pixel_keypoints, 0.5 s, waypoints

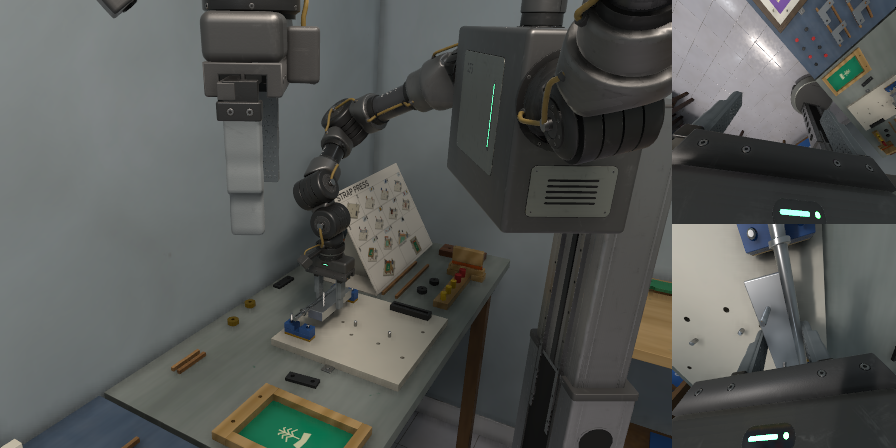R -16 187 1299, -2 93 36, -86 -19 47, 46. L -57 -27 395, -2 93 36, -2 -36 93, 110. Base. Camera 703, 2 -93 -36

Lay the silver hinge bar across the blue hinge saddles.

R493549502502620504483611500 L417186499 B500500500
